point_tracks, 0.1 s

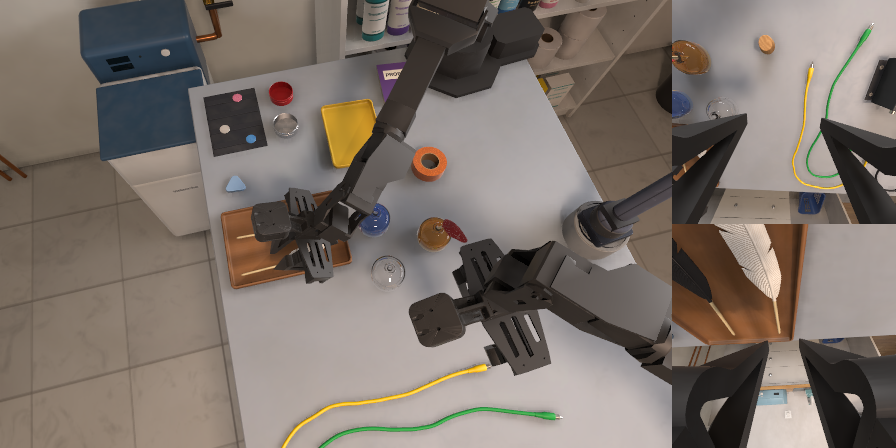R -99 57 737, -63 45 63, 26 89 -38, 28. L 187 128 586, -3 41 91, 29 87 -39, 66. Camera 772, 2 -38 -92
0: (318.9, 224.9, 0.661)
1: (272.4, 244.5, 0.746)
2: (278.5, 270.7, 0.728)
10: (511.4, 296.1, 0.476)
11: (489.9, 351.9, 0.569)
12: (462.9, 289.5, 0.602)

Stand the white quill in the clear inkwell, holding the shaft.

0: (318.3, 229.8, 0.676)
1: (272.3, 248.3, 0.760)
2: (278.4, 274.2, 0.743)
10: (511.3, 296.1, 0.477)
11: (489.8, 351.9, 0.569)
12: (462.8, 289.5, 0.603)
